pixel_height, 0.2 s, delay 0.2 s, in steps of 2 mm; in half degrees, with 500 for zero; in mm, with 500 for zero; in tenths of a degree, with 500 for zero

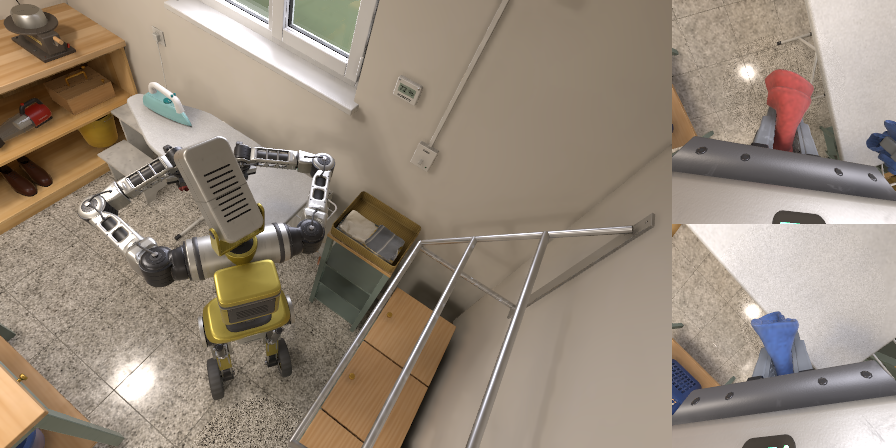R -198 1143 1001, -14 95 28, 89 0 45, 18. L -392 1112 920, -14 95 28, 89 0 45, 21. Base. Camera 2195, 14 80 58, 98 -18 0

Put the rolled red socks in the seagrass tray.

R238178526500500500498 L182183541500500500498 B500500356
